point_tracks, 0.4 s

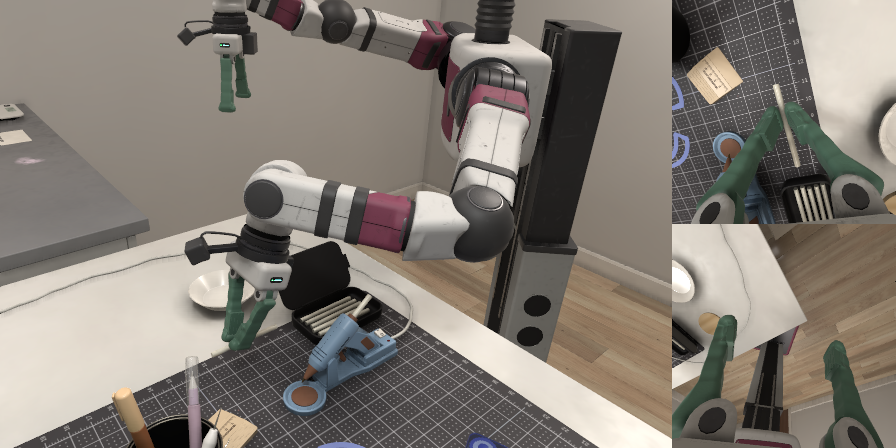R -195 -243 1010, -2 89 45, 10 -45 89, 100. L -131 150 696, -29 93 23, -62 -37 69, 5. Camera 507, 3 -89 -45
0: (230.2, 31.9, 0.956)
1: (225.5, 105.1, 0.957)
2: (242.4, 90.6, 1.063)
10: (260.0, 252.9, 0.669)
11: (231.9, 330.5, 0.704)
12: (241.2, 340.2, 0.687)

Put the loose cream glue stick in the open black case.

0: (230.4, 31.8, 0.956)
1: (225.6, 105.0, 0.957)
2: (242.5, 90.5, 1.063)
10: (314.2, 223.3, 0.706)
11: (284.8, 298.2, 0.742)
12: (295.5, 307.1, 0.724)
